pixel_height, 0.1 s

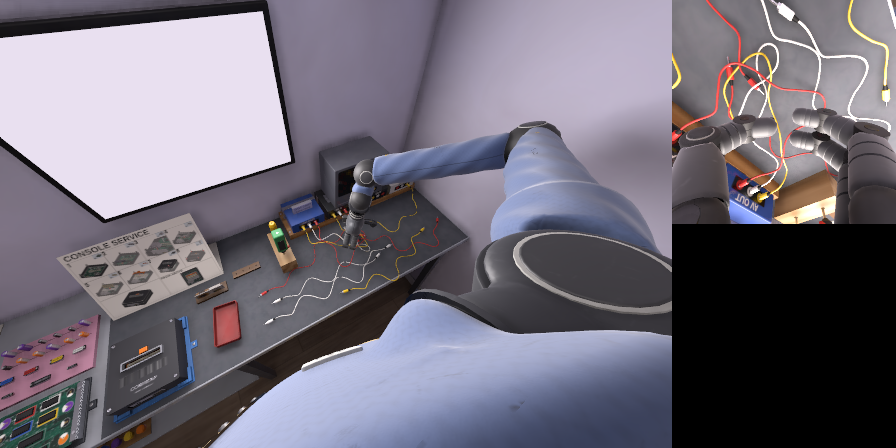R 62 825 557, -9 100 3, -23 1 -97, 16, tips 0 -20 159, 15 19 160, -15 18 160. Base. Head -29 52. Camera 927, 0 79 62, 100 0 0

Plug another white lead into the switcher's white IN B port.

R338247099499489500500t500500500i500500500m500500501 B500500500 E499500
